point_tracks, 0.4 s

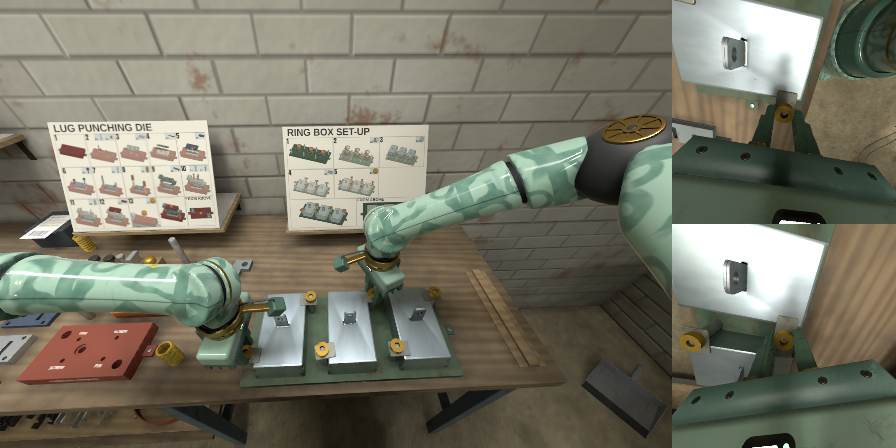R 91 165 552, 0 76 65, -46 -58 67, 25. L -180 247 449, -1 76 65, -1 65 -76, 25. Base. Camera 572, 0 -76 -65
0: (379.1, 259.1, 0.474)
1: (378.1, 299.3, 0.537)
2: (367.5, 284.5, 0.568)
10: (223.8, 319.9, 0.370)
11: (239.2, 362.1, 0.432)
12: (246.3, 337.5, 0.466)
base: (0.000, 0.000, 0.000)

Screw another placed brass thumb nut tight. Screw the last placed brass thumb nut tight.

0: (379.4, 259.1, 0.474)
1: (379.7, 301.2, 0.534)
2: (366.6, 282.8, 0.572)
10: (224.3, 320.2, 0.370)
11: (238.6, 365.8, 0.427)
12: (247.6, 335.1, 0.470)
base: (0.000, 0.000, -0.001)
